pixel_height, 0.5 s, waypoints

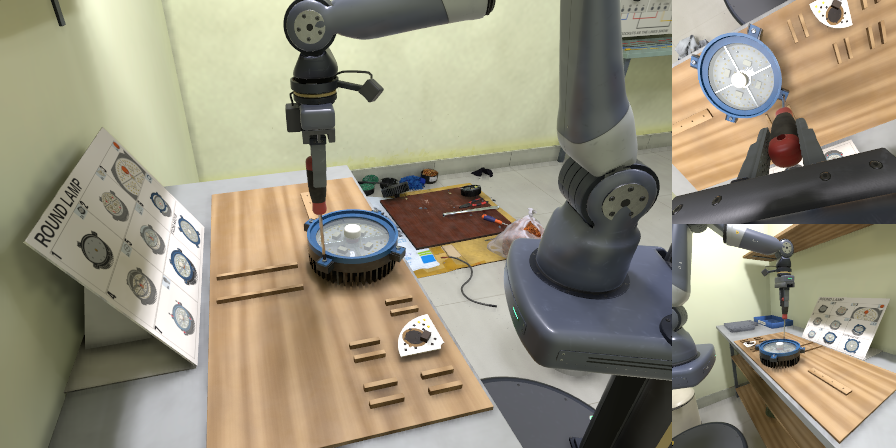R -35 302 644, 0 100 0, 10 0 -99, 31. Camera 545, -1 52 85, 100 2 0

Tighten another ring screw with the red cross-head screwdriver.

R318173242500618499490
